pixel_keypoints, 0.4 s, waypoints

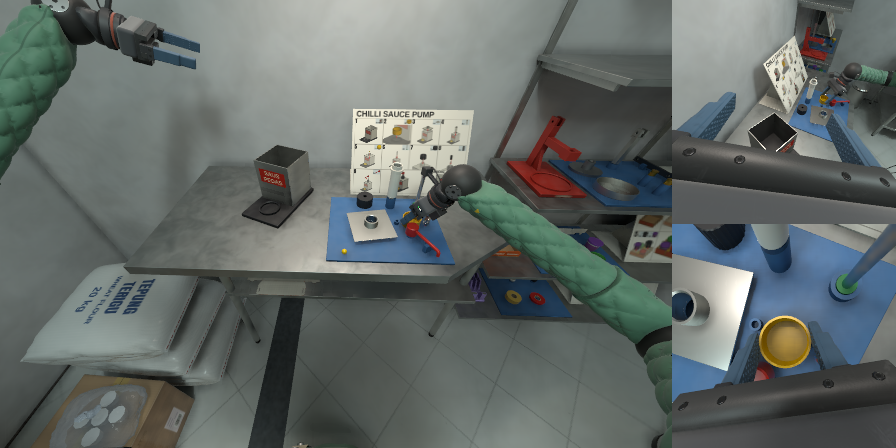R 241 -23 769, -29 36 89, 82 -39 43, 57. L -333 -393 560, 90 4 44, 27 74 -62, 110. Base. Camera 541, 0 -74 -67

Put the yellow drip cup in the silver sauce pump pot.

R601453479568486485582475480 L290216500354259501359233500 B499500500
